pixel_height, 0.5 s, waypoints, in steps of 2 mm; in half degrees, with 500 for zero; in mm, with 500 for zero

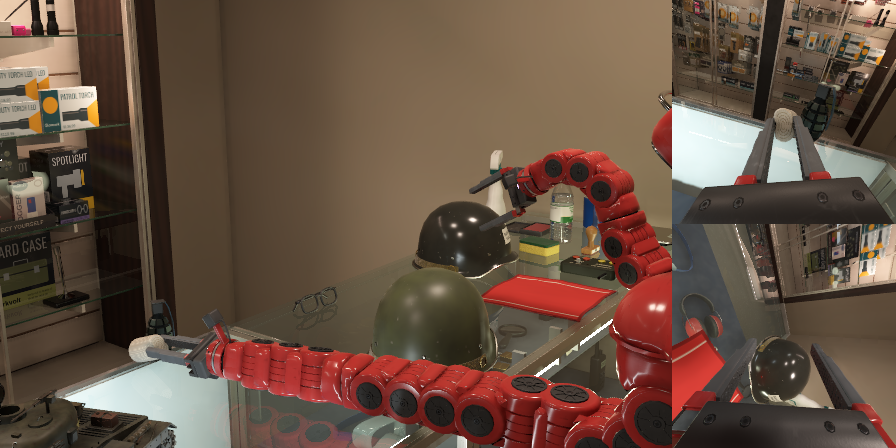R 320 397 1814, -62 51 60, -19 -84 51, 80. L -338 559 1418, -85 5 52, 48 -31 82, 27. Camera 1577, 0 23 97, 100 2 0

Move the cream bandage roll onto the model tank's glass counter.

R479207590 L169340512494500491499
